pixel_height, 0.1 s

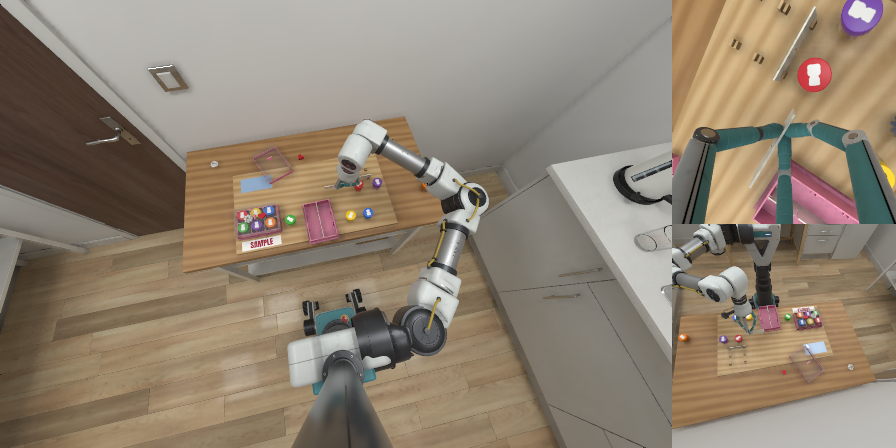R 28 802 485, -7 97 25, 21 26 -94, 0, tips 0 -7 198, 5 3 199, -4 3 199. Base. Camera 897, 0 93 36, 100 0 0

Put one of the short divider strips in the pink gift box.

R332195090487499497508t500513495i486489493m515490493 B500500500
